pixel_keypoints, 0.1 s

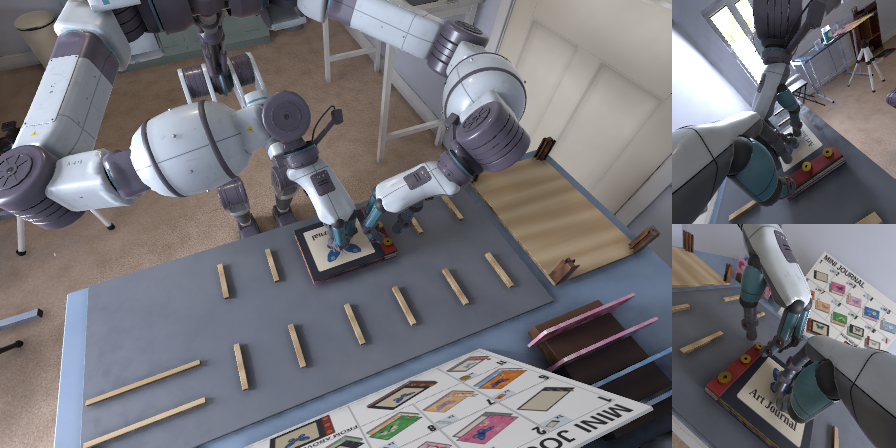R -1 20 739, 3 60 80, 50 68 -54, 0, tips 21 49 152, 33 69 154, 8 68 153. L 102 9 714, -12 64 76, 95 -16 28, 21, tips 21 -37 153, 33 -79 155, 9 -79 154. Base. Camera 1449, -3 -60 -80

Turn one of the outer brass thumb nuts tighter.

R497463517496514515501525515t501502500i500500500m500500500 L563432518558494517538503510t500500500i500500500m501501500 B500500500
